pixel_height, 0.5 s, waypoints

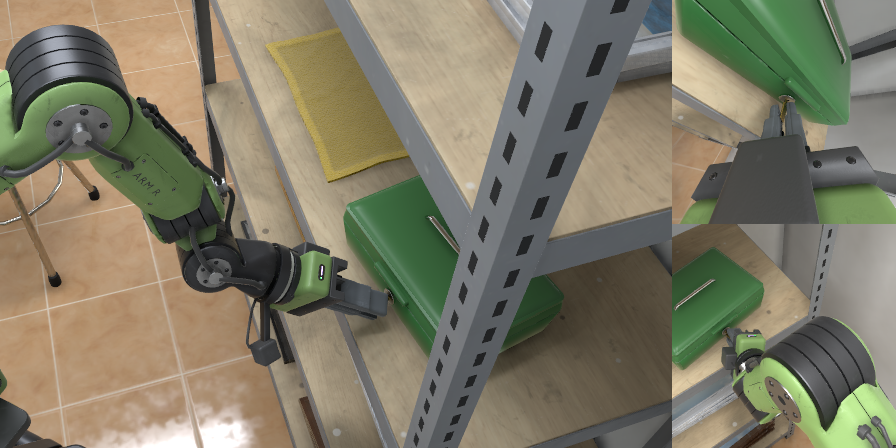R 83 787 509, 85 53 7, 52 -81 -27, 9. Camera 821, 4 78 63, 100 -5 0

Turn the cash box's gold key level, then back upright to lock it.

R371302033463498481498
